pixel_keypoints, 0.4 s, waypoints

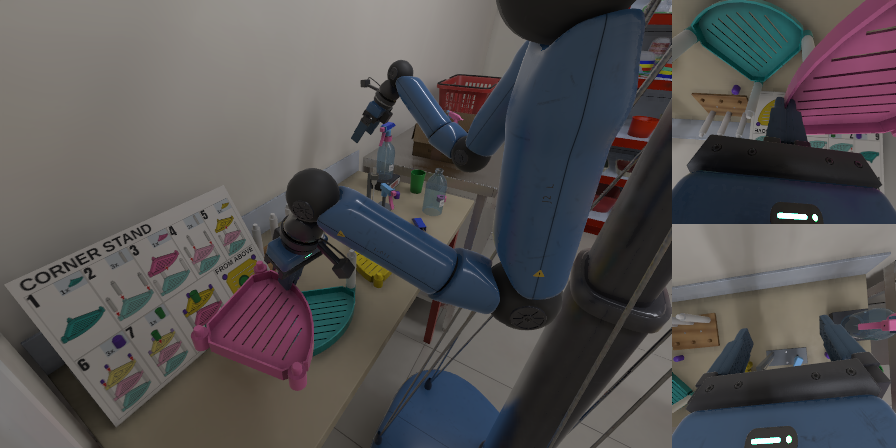R 93 -308 1092, -43 59 69, 51 -47 72, 94. L -91 106 608, -26 65 71, -68 39 -62, 3. Base. Camera 1460, 0 -84 -54

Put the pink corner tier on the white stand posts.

L493506556484560572492557556 B500500500
